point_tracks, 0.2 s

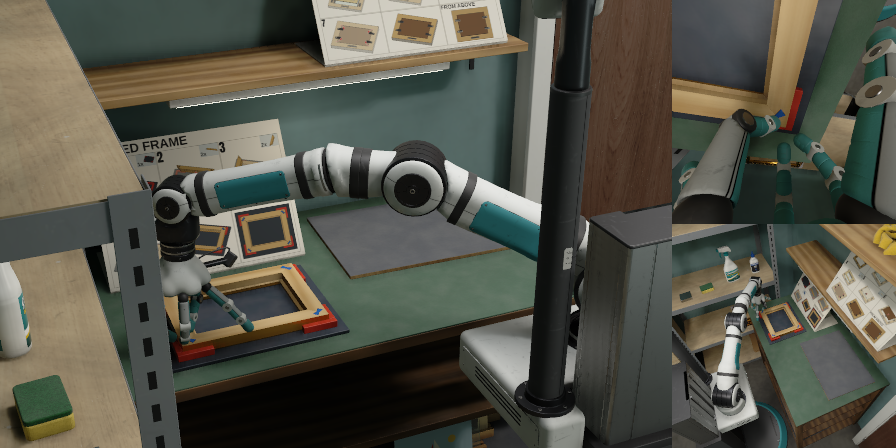R -272 190 1706, -1 92 39, -37 36 -86, 25, tips 0 -21 146, 112 -36 130, 12 17 146, -12 17 146, -112 -37 130. Base. Camera 976, -2 -90 -44
0: (178.3, 269.3, 1.659)
1: (188.4, 324.3, 1.725)
2: (175.6, 335.9, 1.686)
3: (0.000, -0.021, 0.146)
4: (0.112, -0.036, 0.130)
5: (0.012, 0.017, 0.146)
6: (-0.012, 0.017, 0.146)
7: (-0.112, -0.037, 0.130)
base: (0.000, 0.000, 0.000)

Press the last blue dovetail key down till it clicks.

0: (177.9, 273.3, 1.661)
1: (187.8, 329.0, 1.725)
2: (175.1, 340.2, 1.687)
3: (0.000, -0.020, 0.146)
4: (0.112, -0.036, 0.129)
6: (-0.012, 0.016, 0.146)
